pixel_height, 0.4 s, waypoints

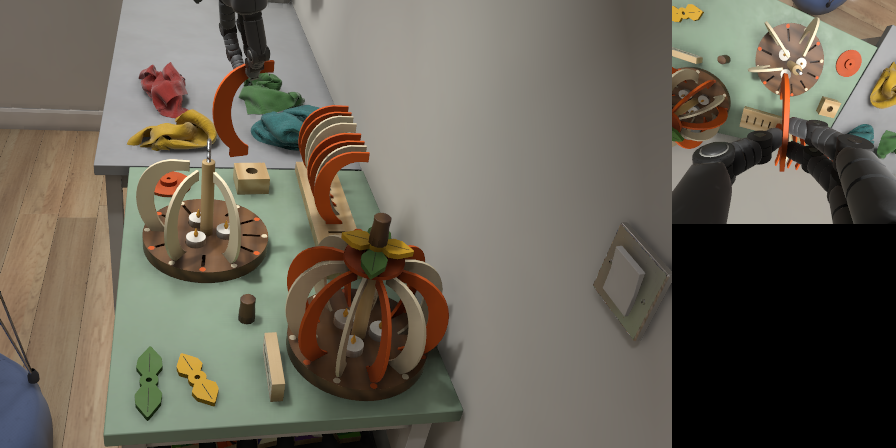R -83 443 1071, 14 98 15, -45 -8 89, 0, tips 0 -11 176, 15 11 178, -15 11 177. Base. Camera 830, 8 57 82, 99 -13 0

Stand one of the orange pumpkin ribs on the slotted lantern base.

R187067377498486500500t500523487i500479490m500480491 B500500500
